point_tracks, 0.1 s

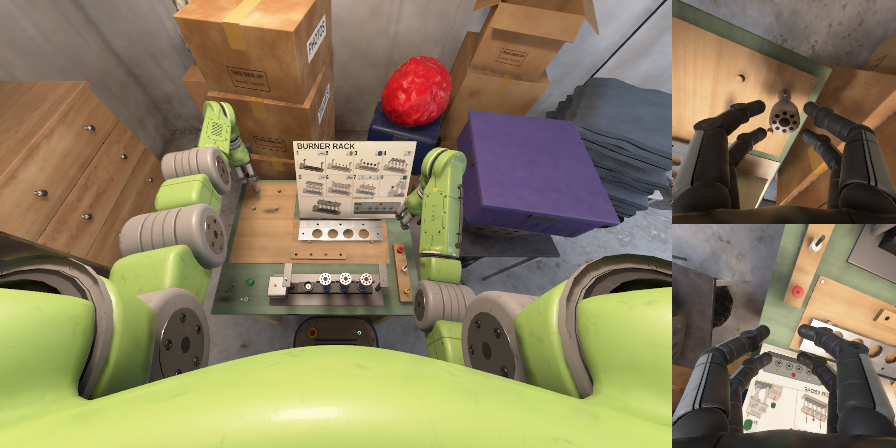R 247 -14 739, 0 47 89, -94 31 -17, 30, tips 18 -23 147, 18 23 146, -18 23 146, -18 -23 147. L -341 -195 878, 0 47 88, -34 -83 44, 42, tips 18 29 146, 18 -29 146, -18 -29 147, -18 29 147. Base. Head 0 62. Camera 801, 0 -47 -88
0: (422.5, 198.3, 0.633)
1: (416.5, 216.5, 0.743)
2: (403.0, 221.1, 0.735)
3: (0.018, -0.023, 0.147)
4: (0.018, 0.023, 0.146)
5: (-0.018, 0.023, 0.146)
6: (-0.018, -0.023, 0.147)
10: (235.9, 150.1, 0.773)
11: (246.7, 167.6, 0.892)
12: (249.3, 179.1, 0.865)
13: (0.018, 0.029, 0.146)
14: (0.018, -0.029, 0.146)
15: (-0.018, -0.029, 0.147)
16: (-0.018, 0.029, 0.147)
base: (0.000, 0.000, 0.000)
head: (-0.002, 1.083)

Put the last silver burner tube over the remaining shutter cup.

0: (422.6, 198.4, 0.632)
1: (416.5, 216.5, 0.743)
2: (403.1, 221.2, 0.734)
5: (-0.018, 0.024, 0.146)
10: (236.6, 151.3, 0.777)
11: (247.1, 168.5, 0.896)
12: (249.7, 180.1, 0.869)
16: (-0.018, 0.029, 0.146)
